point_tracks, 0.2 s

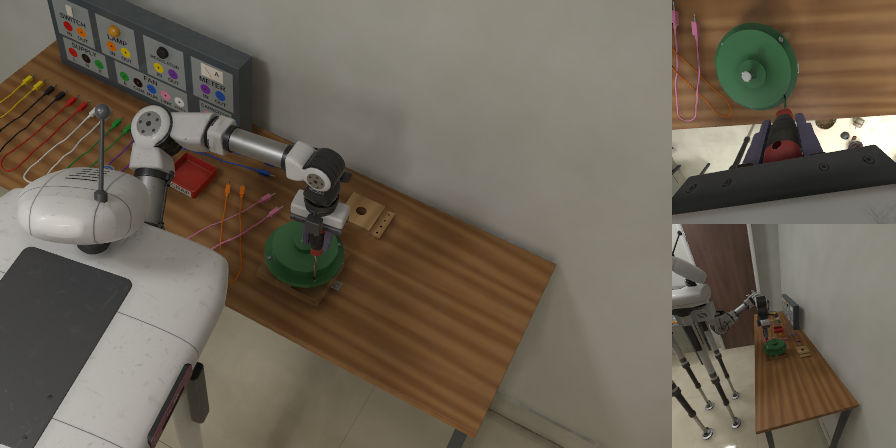R -40 36 1702, -8 62 78, 94 31 -16, 33. Base. Camera 1569, 8 -62 -78
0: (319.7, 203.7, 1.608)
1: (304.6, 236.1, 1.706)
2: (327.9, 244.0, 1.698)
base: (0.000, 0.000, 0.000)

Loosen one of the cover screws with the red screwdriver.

0: (319.9, 204.7, 1.609)
1: (311.5, 241.9, 1.701)
2: (320.9, 240.8, 1.704)
